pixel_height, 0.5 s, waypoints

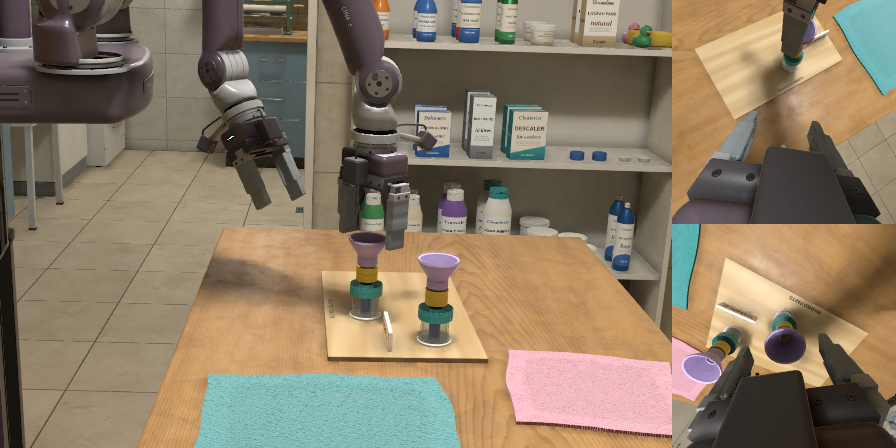R 64 398 1358, 0 100 0, -63 0 78, 94. L -78 376 1473, 43 83 -34, -61 -1 -79, 73. Base. Camera 538, 1 27 96, 100 -3 0

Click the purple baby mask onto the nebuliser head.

R352186209500499500500 L278194163 B500501500
